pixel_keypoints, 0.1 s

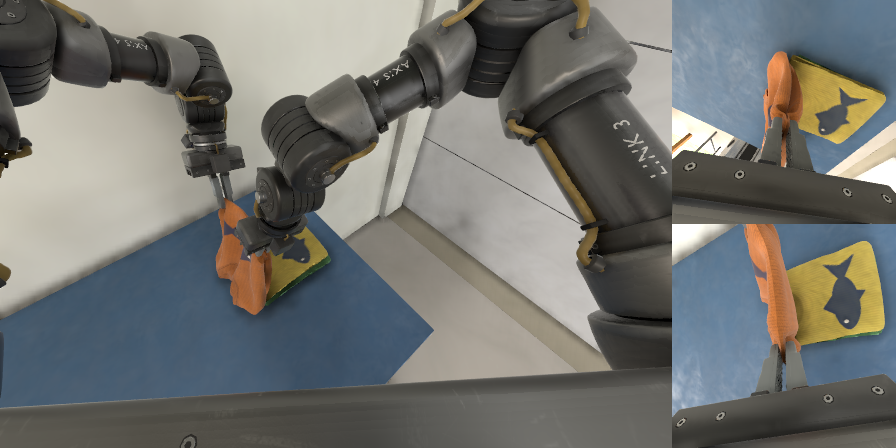R -149 49 501, -42 45 79, 74 -33 59, 7. L -258 -52 578, 4 89 45, 73 -33 59, 7. Base. Head -3 53. Camera 1446, 0 -61 -80

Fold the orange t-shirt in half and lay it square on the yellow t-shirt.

R444495522426538523435531515 L380389516398464513389468521 B500500500
